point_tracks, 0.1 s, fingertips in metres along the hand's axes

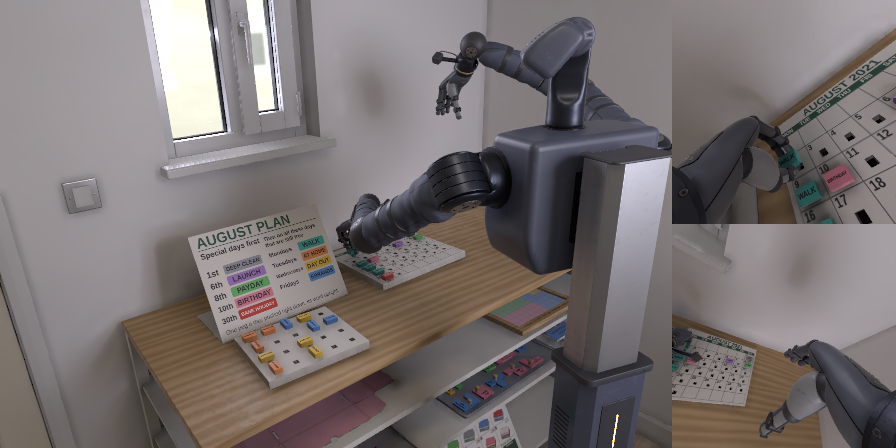R 347 -340 1549, 6 94 34, -29 -31 90, 96, tips 15 -12 123, 21 106 124, 4 106 125, -13 107 122, -28 104 102. L 59 85 1731, 3 92 39, 58 30 -75, 18, tips 15 -30 124, 24 -62 126, 6 -63 125, -10 -43 56, -22 -42 51. Base. Camera 745, -6 -94 -34
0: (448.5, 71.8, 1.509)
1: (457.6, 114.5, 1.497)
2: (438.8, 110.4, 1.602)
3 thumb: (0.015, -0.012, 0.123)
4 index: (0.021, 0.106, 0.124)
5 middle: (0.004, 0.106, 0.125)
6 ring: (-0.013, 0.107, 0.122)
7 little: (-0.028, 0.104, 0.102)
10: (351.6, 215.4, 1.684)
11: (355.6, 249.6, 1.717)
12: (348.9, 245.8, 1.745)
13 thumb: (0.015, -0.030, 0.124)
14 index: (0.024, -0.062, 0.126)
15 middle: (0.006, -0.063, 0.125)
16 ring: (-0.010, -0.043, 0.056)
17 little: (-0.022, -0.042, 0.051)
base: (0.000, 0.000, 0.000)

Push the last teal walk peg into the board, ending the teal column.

0: (448.4, 71.8, 1.508)
1: (457.5, 114.5, 1.496)
2: (438.7, 110.4, 1.601)
10: (351.7, 215.8, 1.684)
11: (354.1, 249.2, 1.723)
12: (350.1, 246.9, 1.740)
13 thumb: (0.017, -0.041, 0.121)
14 index: (0.023, -0.056, 0.124)
15 middle: (0.006, -0.058, 0.123)
17 little: (-0.022, -0.042, 0.052)
